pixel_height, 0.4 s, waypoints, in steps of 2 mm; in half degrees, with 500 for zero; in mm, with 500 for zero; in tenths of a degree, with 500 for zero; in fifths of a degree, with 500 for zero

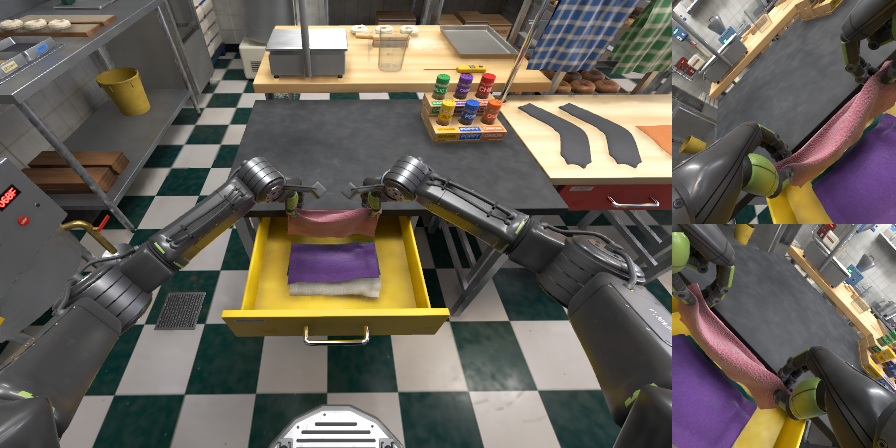R 91 539 491, 1 100 -1, -23 1 97, 4, tips 17 41 123, 25 60 125, 7 60 125, -10 43 56, -22 42 51. L -106 539 491, -1 100 0, -17 0 -99, 6, tips 17 -41 122, 24 -62 125, 7 -61 124, -10 -43 56, -22 -42 51. Base. Head 0 50. Camera 1410, 0 77 64, 100 0 0

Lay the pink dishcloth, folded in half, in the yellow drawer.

R370223417500500500496t500517493i498489496m499490496r500500500l501499500 L295223417500500500494t501484493i498510497m499508497r500501500l500500500 B500500500
